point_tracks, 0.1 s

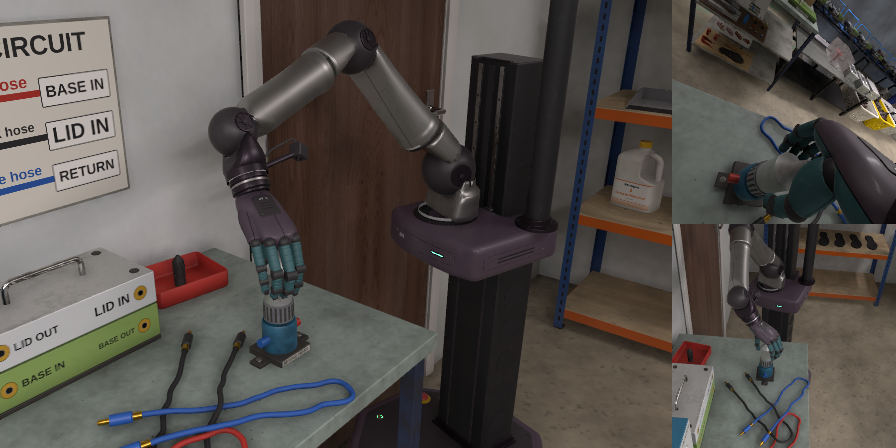R -87 84 999, -2 92 39, 55 33 -77, 54, tips 15 12 124, 21 81 125, 4 81 125, -13 82 122, -28 83 110. Base. Camera 582, 0 -93 -37
0: (277.2, 205.1, 0.953)
1: (267.0, 268.6, 1.028)
2: (290.4, 287.9, 0.970)
3: (0.015, 0.012, 0.124)
4: (0.021, 0.081, 0.125)
5: (0.004, 0.081, 0.125)
6: (-0.013, 0.082, 0.122)
7: (-0.028, 0.083, 0.110)
base: (0.000, 0.000, 0.000)

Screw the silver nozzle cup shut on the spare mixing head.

0: (274.0, 204.5, 0.955)
1: (256.4, 274.3, 1.010)
2: (296.5, 280.9, 0.990)
3: (0.015, 0.018, 0.124)
4: (0.021, 0.075, 0.125)
5: (0.004, 0.075, 0.125)
6: (-0.013, 0.076, 0.122)
7: (-0.028, 0.078, 0.110)
